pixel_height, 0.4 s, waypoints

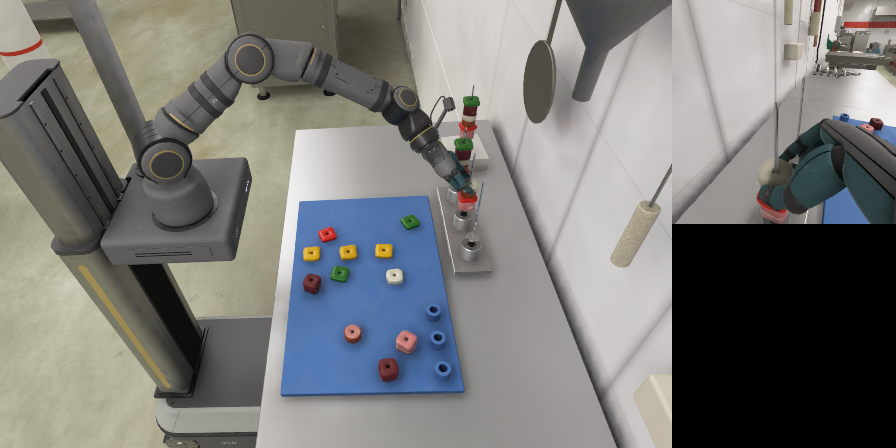R 231 654 746, 68 73 0, -1 0 -100, 18, tips 13 19 104, 12 61 106, 6 37 57. Base. Camera 794, -5 71 70, 100 7 0

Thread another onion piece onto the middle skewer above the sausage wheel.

R467183138500500500504t500497500i500503500m500500500 B500500500
